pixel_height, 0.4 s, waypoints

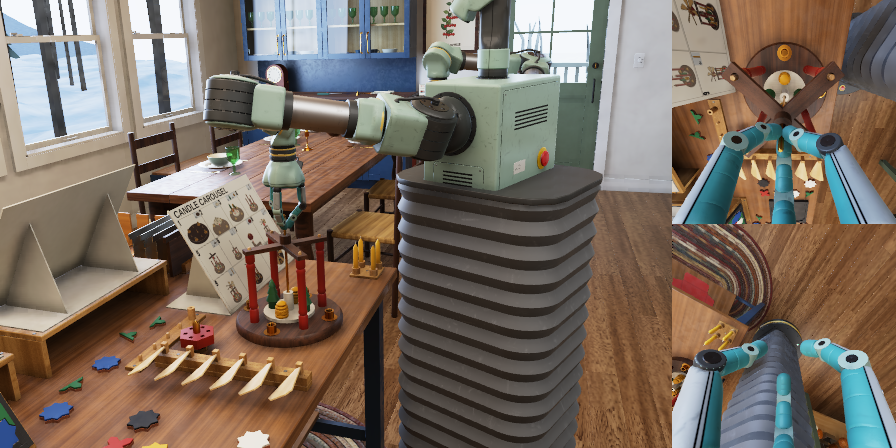R 293 316 1814, 0 100 0, 96 0 -29, 44, tips 0 -30 146, 26 15 147, -26 15 147. L -130 416 1348, -2 100 0, 98 2 19, 0, tips 0 6 146, 9 -5 146, -6 -4 146. Base. Camera 672, -1 30 95, 100 3 0

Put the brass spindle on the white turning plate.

R436139356500500500501t500499500i500500499m500500500 L284222255500500500509t500506500i505497500m495497500 B500500500
